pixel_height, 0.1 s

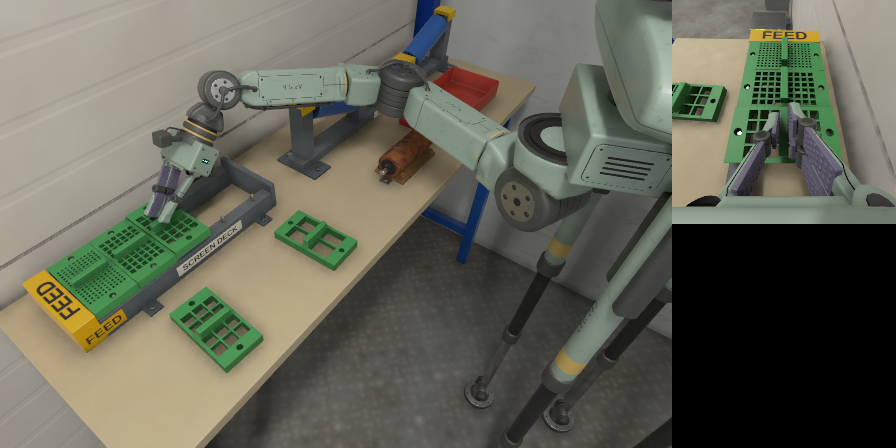R -318 585 613, -44 69 -57, -79 -1 61, 11. Base. Camera 682, 0 71 71, 100 -1 0

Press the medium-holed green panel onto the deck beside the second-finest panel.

R162212092500500500489 B500500500
